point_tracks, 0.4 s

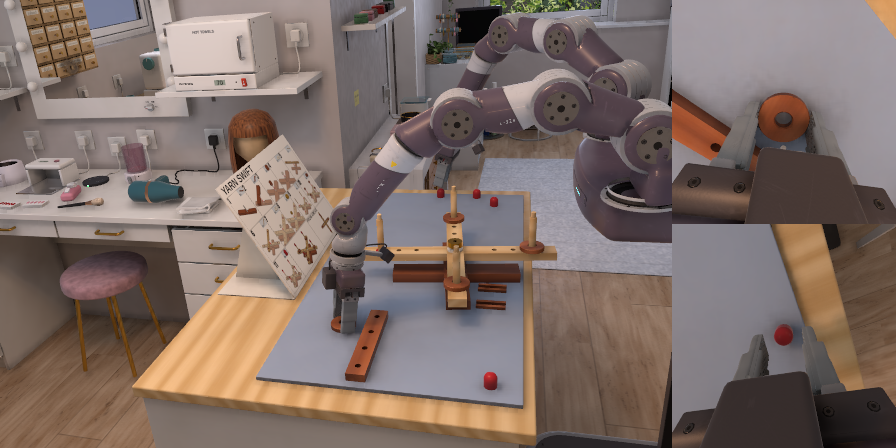R 313 -133 1852, -14 86 50, 43 -40 81, 37. L 16 194 1261, -5 93 36, -25 -36 90, 50. Base. Camera 703, -8 -91 -40
0: (449.6, 141.3, 1.792)
1: (437.4, 181.8, 1.828)
2: (443.0, 175.2, 1.875)
10: (346.1, 264.8, 1.218)
11: (338.6, 310.2, 1.292)
12: (347.6, 327.3, 1.229)
base: (0.000, 0.000, 0.000)

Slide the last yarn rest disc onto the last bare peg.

0: (449.7, 141.3, 1.792)
1: (437.4, 181.8, 1.828)
2: (443.1, 175.2, 1.875)
10: (345.5, 261.0, 1.215)
11: (338.9, 308.0, 1.285)
12: (346.4, 322.5, 1.231)
base: (0.000, 0.000, 0.001)
